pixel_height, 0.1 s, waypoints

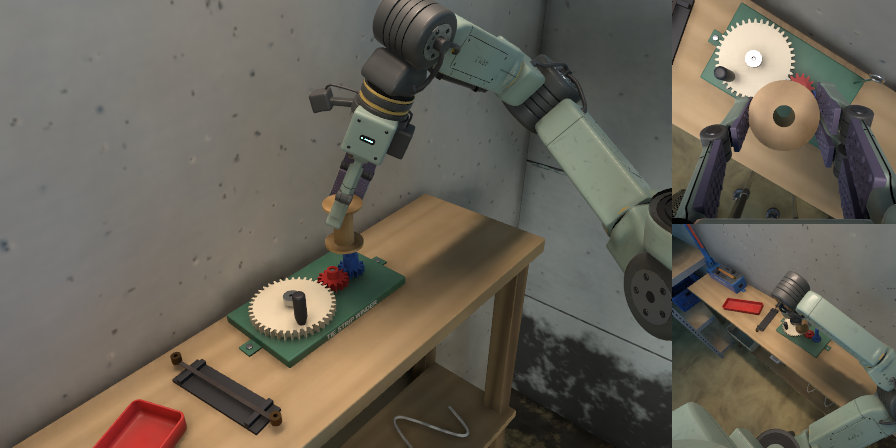R -14 379 663, -37 93 9, 24 1 97, 51. Camera 552, -3 53 85, 100 6 0

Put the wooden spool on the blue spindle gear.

R346180179500511500491
